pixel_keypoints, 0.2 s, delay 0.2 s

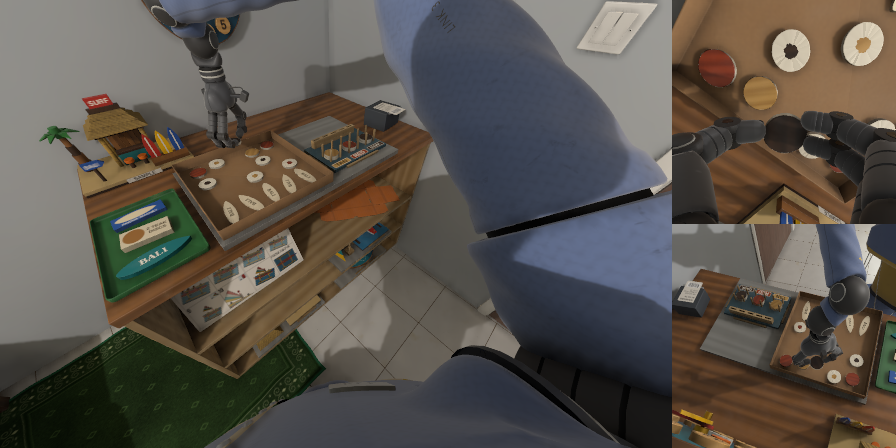R -331 -274 741, -1 66 75, -19 73 -65, 38, tips 0 -31 159, 15 26 158, -15 32 161. Base. Camera 456, 0 -67 -74

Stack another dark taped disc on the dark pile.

R417302504428357497426366510t500505498i500500500m500493497 B500500500
